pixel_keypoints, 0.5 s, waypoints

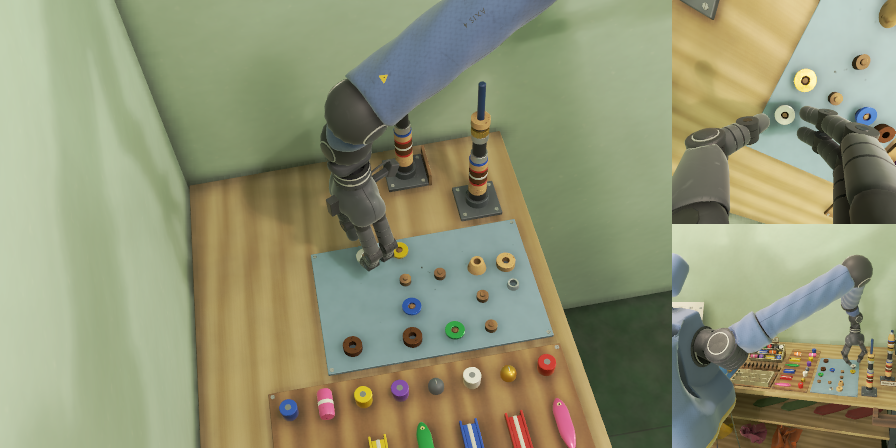R 46 33 1432, 12 60 79, 54 63 -55, 38, tips 0 -31 176, 15 30 178, -15 29 178. Base. Camera 1220, -11 -59 -80

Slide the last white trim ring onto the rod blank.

R520478518t500500500i500500500m500500500 B500500500
